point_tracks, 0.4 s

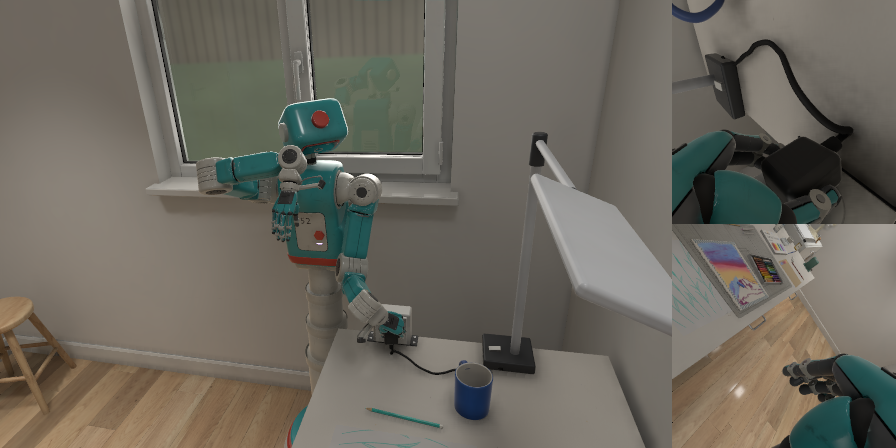R -102 15 1089, 6 91 41, -24 41 -88, 63, tips 10 -8 81, 14 69 82, 3 70 83, -8 70 80, -19 69 68. L 145 282 1234, 4 41 91, -95 -26 15, 24, tips 26 -13 81, 16 -52 83, 3 -43 82, -7 -28 37, -14 -28 34. Camera 827, -6 -91 -41
0: (285.4, 180.2, 1.040)
1: (296.4, 222.2, 1.125)
2: (284.7, 237.6, 1.052)
3: (0.010, -0.008, 0.081)
4: (0.014, 0.069, 0.082)
5: (0.003, 0.070, 0.083)
6: (-0.008, 0.070, 0.080)
7: (-0.019, 0.069, 0.068)
10: (394.3, 320.8, 1.124)
11: (382.4, 328.6, 1.237)
12: (399.0, 333.6, 1.230)
13: (0.026, -0.013, 0.081)
14: (0.016, -0.052, 0.083)
15: (0.003, -0.043, 0.082)
16: (-0.007, -0.028, 0.037)
17: (-0.014, -0.028, 0.034)

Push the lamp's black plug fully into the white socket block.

0: (285.6, 180.4, 1.039)
1: (296.5, 222.4, 1.125)
2: (284.8, 237.8, 1.052)
10: (389.3, 319.9, 1.130)
11: (384.9, 328.1, 1.242)
12: (395.4, 332.1, 1.235)
13: (0.020, -0.041, 0.070)
14: (0.014, -0.030, 0.077)
15: (0.004, -0.035, 0.078)
16: (-0.007, -0.028, 0.036)
